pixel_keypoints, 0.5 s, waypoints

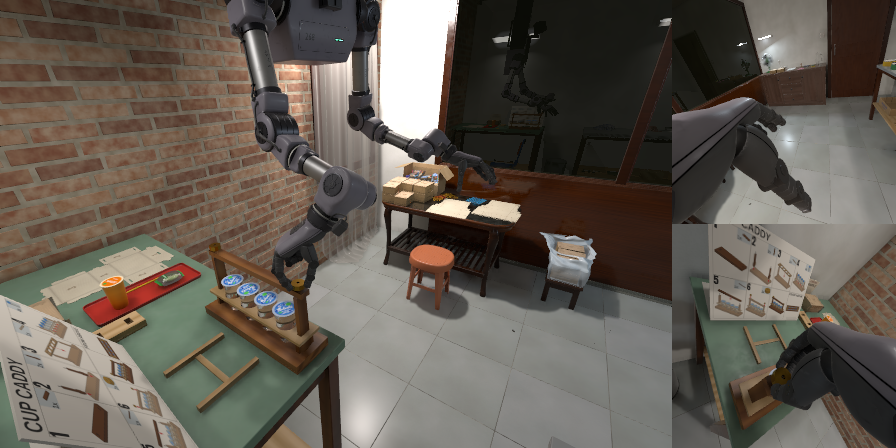R -80 124 644, 5 92 38, -100 6 0, 22, tips 15 28 124, 22 64 125, 5 66 126, -12 43 56, -28 40 51. L 500 -141 1091, 20 98 -7, -96 21 16, 96, tips 15 12 123, 26 -105 124, 5 -106 125, -16 -106 122, -40 -102 103. Base. Camera 1380, -3 -91 -40

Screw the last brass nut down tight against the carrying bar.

R455508500467586498456585505t502520494i499491497m500489496r500500500l500499500 L630392500 B500500500
